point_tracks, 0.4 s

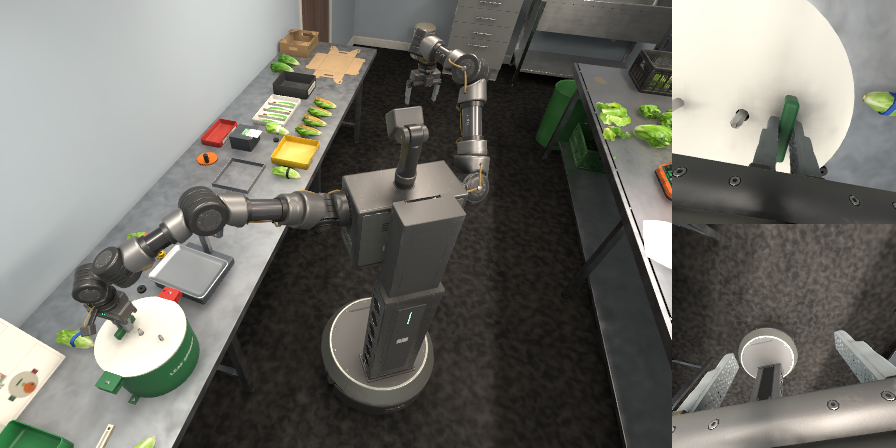R 355 -523 1576, -2 68 73, 97 -17 19, 110. L -588 284 1048, -2 69 72, -96 -21 18, 14. Base. Camera 1146, 2 -68 -73
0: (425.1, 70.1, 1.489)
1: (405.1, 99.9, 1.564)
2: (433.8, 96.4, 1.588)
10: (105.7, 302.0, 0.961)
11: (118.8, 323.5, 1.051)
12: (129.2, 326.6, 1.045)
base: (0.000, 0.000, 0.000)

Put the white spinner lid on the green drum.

0: (425.2, 70.1, 1.489)
1: (405.2, 99.9, 1.564)
2: (433.9, 96.4, 1.589)
10: (107.4, 303.5, 0.967)
11: (122.4, 325.4, 1.056)
12: (128.6, 327.2, 1.053)
